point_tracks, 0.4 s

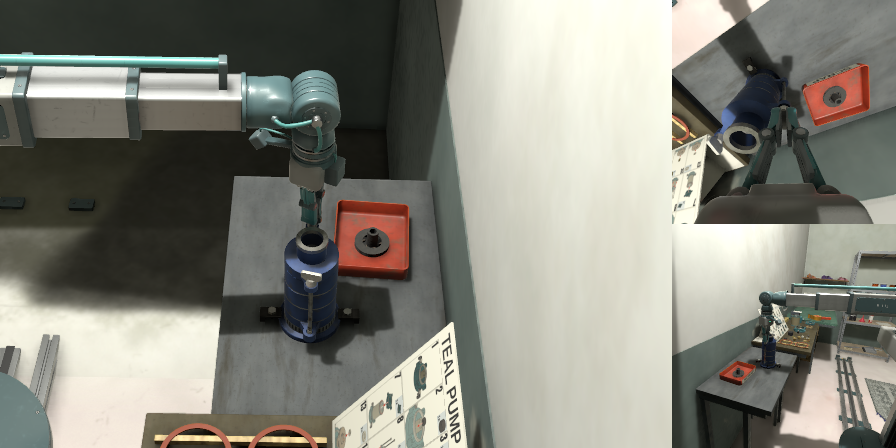R -39 -19 1504, -4 68 74, 41 -66 63, 5. Base. Camera 1252, 4 -68 -73
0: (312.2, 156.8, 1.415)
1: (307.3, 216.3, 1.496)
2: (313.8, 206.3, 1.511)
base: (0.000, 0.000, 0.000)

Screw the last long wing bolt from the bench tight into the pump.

0: (314.4, 157.4, 1.415)
1: (306.6, 212.6, 1.501)
2: (318.8, 211.1, 1.505)
